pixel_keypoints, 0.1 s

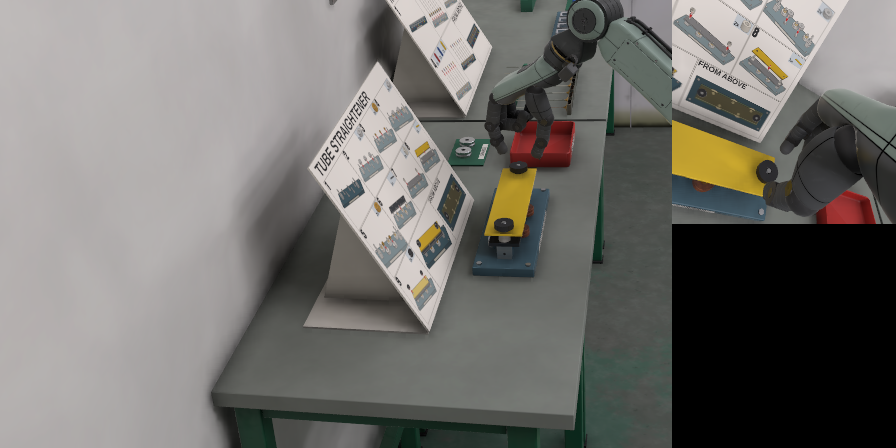R 311 -131 1898, 10 88 47, -87 -15 47, 25, tips 19 26 149, 20 87 150, 8 52 90, -13 49 80. Base. Camera 1749, -11 -88 -46

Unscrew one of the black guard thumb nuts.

R678295503692397503668392503t500500500i500500500m500500500r500500501 B500500500
